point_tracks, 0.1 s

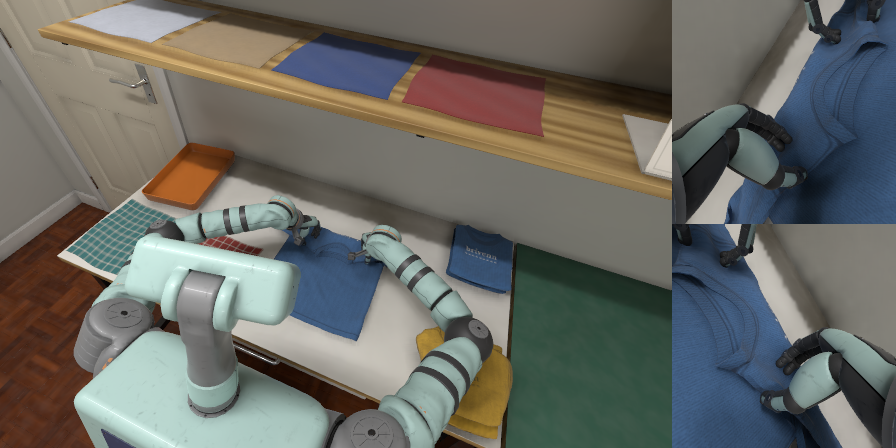R 91 95 1040, -5 67 74, -6 -74 67, 32, tips 13 17 105, 17 61 105, 4 61 105. L -83 46 1073, -5 67 74, -69 51 -51, 31, tips 12 -17 105, 17 -61 105, 3 -61 105. Base. Camera 1641, 5 -67 -74
0: (369.8, 228.0, 0.951)
1: (365.9, 261.1, 1.022)
2: (363.9, 247.5, 1.057)
3: (0.013, 0.017, 0.105)
4: (0.017, 0.061, 0.105)
5: (0.004, 0.061, 0.105)
10: (308.5, 211.0, 0.984)
11: (302.6, 242.0, 1.060)
12: (314.6, 233.3, 1.086)
13: (0.012, -0.017, 0.105)
14: (0.017, -0.061, 0.105)
15: (0.003, -0.061, 0.105)
base: (0.000, 0.000, 0.000)

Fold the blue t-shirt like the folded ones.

0: (369.8, 227.6, 0.953)
1: (365.7, 259.4, 1.027)
2: (364.1, 248.5, 1.055)
3: (0.013, 0.023, 0.105)
4: (0.017, 0.057, 0.105)
5: (0.004, 0.057, 0.105)
10: (308.9, 211.1, 0.986)
11: (304.2, 241.2, 1.064)
12: (313.8, 234.2, 1.086)
13: (0.012, -0.022, 0.105)
14: (0.017, -0.056, 0.105)
15: (0.003, -0.056, 0.105)
